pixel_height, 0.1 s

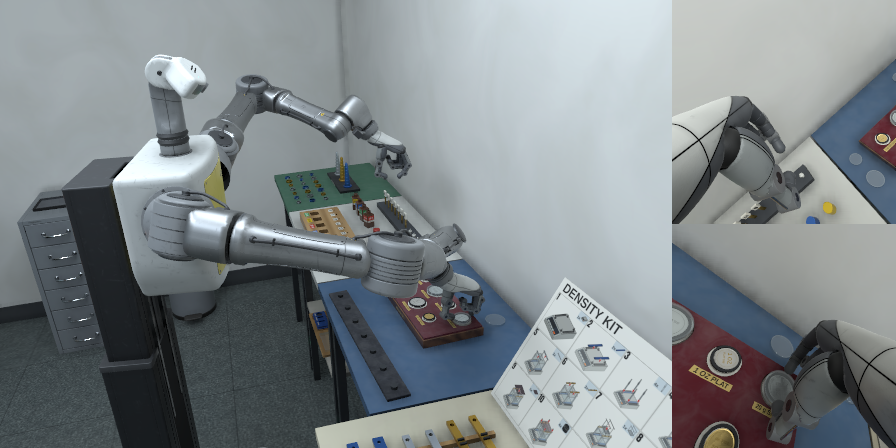R 268 807 1205, 1 100 2, 98 -1 22, 23, tips 15 24 122, 17 78 123, 7 47 72, -11 45 64. L 133 559 1591, 0 100 0, -100 0 -5, 14, tips 16 -29 123, 18 -72 124, 7 -47 80, -11 -44 71. Base. Camera 851, -3 40 91, 100 6 0

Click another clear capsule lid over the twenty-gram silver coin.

R461315044500500500485t500507499i501493498m500500498r500500500 L391177292500500500501t500499500i500500500m500500500r500500500 B500500500
